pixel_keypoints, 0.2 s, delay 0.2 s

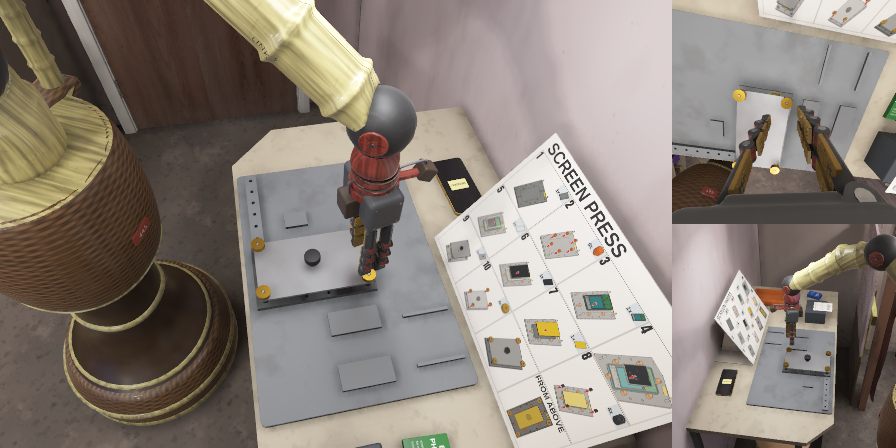R 47 42 764, -2 58 81, 39 75 -53, 43. Base. Camera 779, 2 -58 -82

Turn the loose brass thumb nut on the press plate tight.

R501426436481472453520535435 B500500500
